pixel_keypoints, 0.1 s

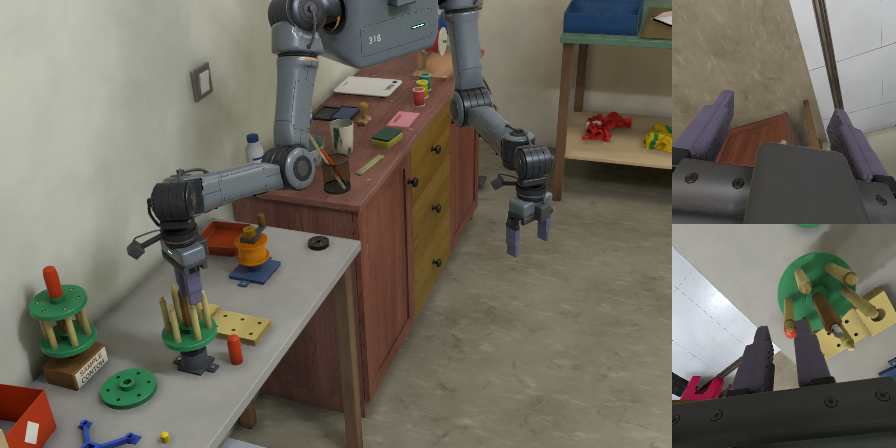R -286 138 1589, 7 87 49, -60 -36 71, 24. L 449 43 1880, 7 87 49, -79 35 -50, 94. Base. Camera 1092, -7 -87 -49

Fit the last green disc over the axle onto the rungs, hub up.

R345526502357607507352601496 L692458500 B500500500
